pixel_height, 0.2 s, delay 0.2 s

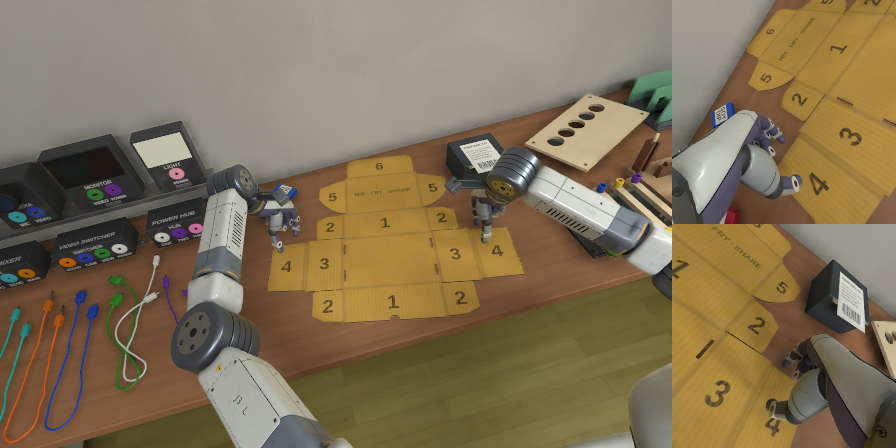R 236 714 601, -1 97 -23, 1 23 97, 34, tips 15 13 124, 15 80 126, 6 44 75, -10 40 66, -21 39 60. L -214 697 607, 3 96 -28, -42 -24 -88, 33, tips 15 -14 125, 15 -80 125, 6 -44 74, -10 -40 66, -22 -39 60. Base. Camera 736, -10 73 67, 99 14 0

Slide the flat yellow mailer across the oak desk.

R480230015t500500500i500501500m500499500r500500500l501500499 L289245016501500501501t500500500i500500500m500500500r500500500l500500500 B500500500
